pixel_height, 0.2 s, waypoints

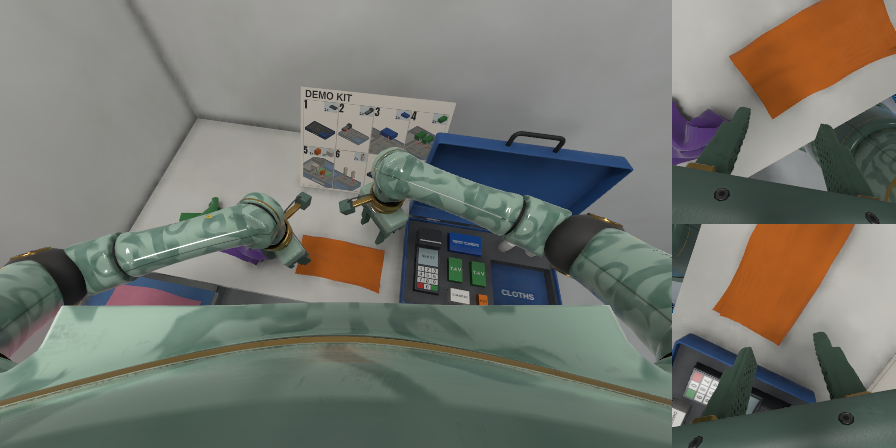R 89 578 278, -8 100 -5, -51 0 86, 52. L -90 581 228, 19 97 15, 59 1 -81, 59. Base. Head 0 63. Camera 741, 0 89 45, 100 0 0

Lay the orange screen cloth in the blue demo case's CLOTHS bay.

R372229164501501501500 L297248161500501500500 B486482563 E498498
